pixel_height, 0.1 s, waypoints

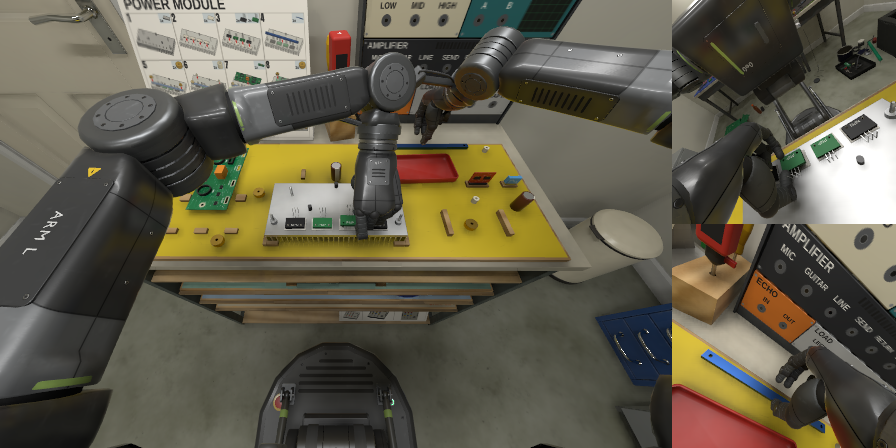R 218 356 492, 0 100 0, 0 0 100, 23, tips 15 28 124, 24 66 126, 6 66 125, -10 40 66, -21 39 60. L 42 359 230, -7 100 -1, -4 0 100, 8, tips 17 -31 106, 18 -63 108, 7 -45 63, -10 -43 56, -22 -42 51. Base. Head 0 45. Camera 410, 0 84 54, 100 0 0

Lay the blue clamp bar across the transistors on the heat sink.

R422133054500500500499t500500500i500500500m500500500r500501500l500500501 L357223047500500499492t500496498i501506497m500501500r500500500l500500500 B500500500 E496498
